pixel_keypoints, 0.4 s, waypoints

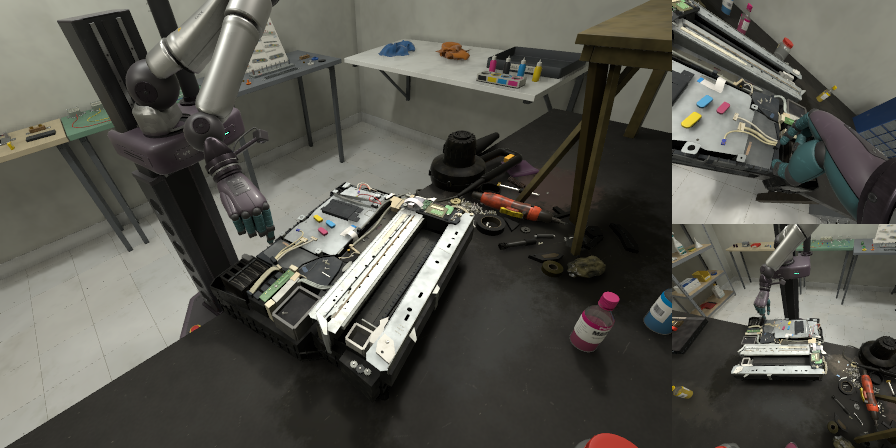R -150 22 713, 16 81 57, 58 39 -71, 14, tips 15 26 124, 16 68 125, 6 43 74, -10 40 65, -21 39 59. Base. Camera 583, -11 -77 -63

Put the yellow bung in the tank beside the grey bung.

R464408592471474586479485580t500498500i500500500m500500501r500500500l501500499 B500500500
